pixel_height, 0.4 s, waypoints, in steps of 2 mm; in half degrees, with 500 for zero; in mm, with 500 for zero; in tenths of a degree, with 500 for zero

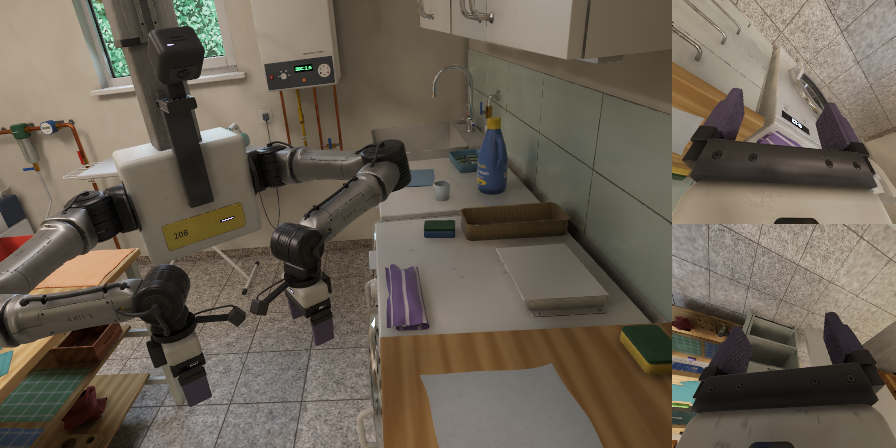R -317 528 568, 0 100 -1, 51 0 -86, 90. L -113 528 686, 0 100 0, -51 0 86, 90. Base. Camera 1499, -5 42 90, 99 12 0

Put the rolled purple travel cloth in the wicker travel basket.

R191376486500500500500 L311321486500500500500 B494505454
